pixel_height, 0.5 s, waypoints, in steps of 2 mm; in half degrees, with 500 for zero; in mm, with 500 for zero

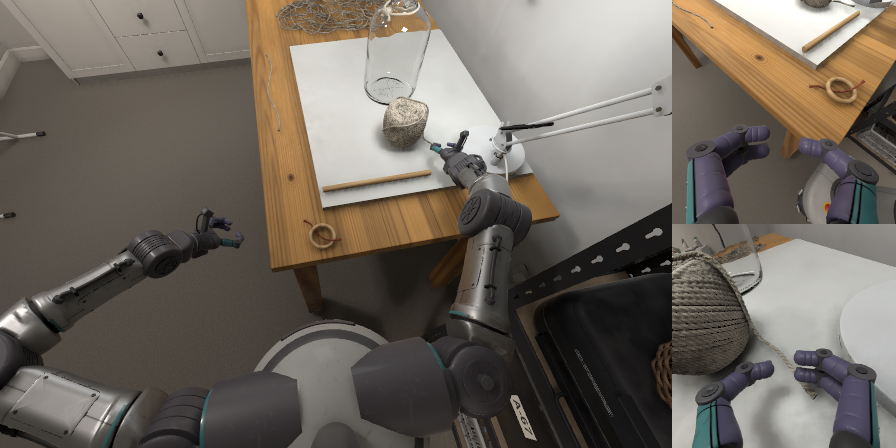R 295 608 576, -2 44 90, 99 15 -5, 14, tips 0 -13 84, 8 12 85, -8 12 85. L -216 559 289, 49 64 60, 78 0 -63, 21, tips 0 17 84, 8 -15 85, -8 -15 85. Camera 1412, 0 88 47, 100 0 0

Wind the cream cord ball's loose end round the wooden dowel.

R440150388499500500490t500504500i500494500m500494500 L235228427500500500501t500500500i500500500m500500500
